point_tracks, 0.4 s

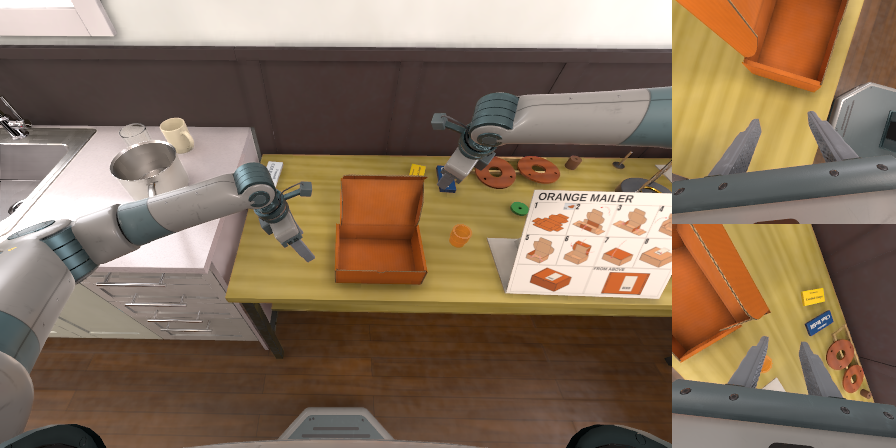R 290 -125 757, 7 20 98, 60 -79 12, 50. L -87 54 785, 27 49 83, 41 72 -56, 76. Base. Head 0 52. Camera 1584, 0 -61 -79
0: (465.1, 154.0, 0.640)
1: (440.8, 184.7, 0.753)
2: (456.0, 163.4, 0.761)
10: (283.4, 220.8, 0.686)
11: (308.8, 257.5, 0.758)
12: (296.1, 230.1, 0.812)
base: (0.000, 0.000, 0.000)
head: (0.000, 0.906)

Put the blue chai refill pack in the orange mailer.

0: (466.9, 154.2, 0.721)
1: (439.9, 181.2, 0.832)
2: (463.2, 173.6, 0.835)
10: (244.3, 222.3, 0.660)
11: (278.7, 249.0, 0.753)
12: (249.8, 233.4, 0.784)
